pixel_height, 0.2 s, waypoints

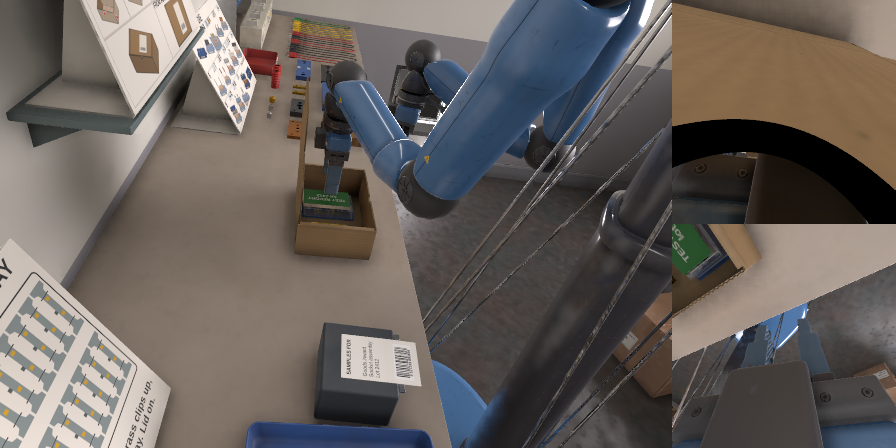R 222 503 977, -3 99 -11, 27 11 96, 30. L 68 535 883, 0 100 1, -6 -1 100, 72. Base. Camera 623, 9 59 80, 99 -15 0

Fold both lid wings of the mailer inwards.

R382148118490468511500 L330170107500500500500 B500500500
